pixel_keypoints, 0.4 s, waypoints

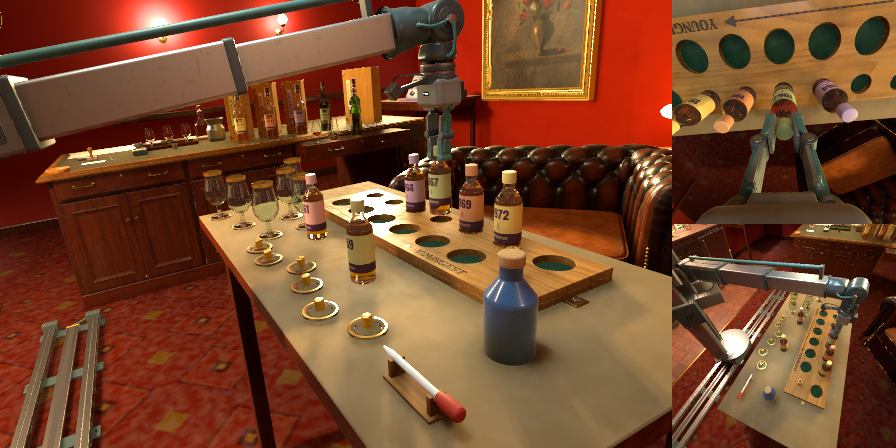R 198 -139 843, 9 94 32, -38 -26 89, 19. Base. Camera 309, -9 -95 -31

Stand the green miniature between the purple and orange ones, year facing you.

R600298501605396512598393492 B500500500
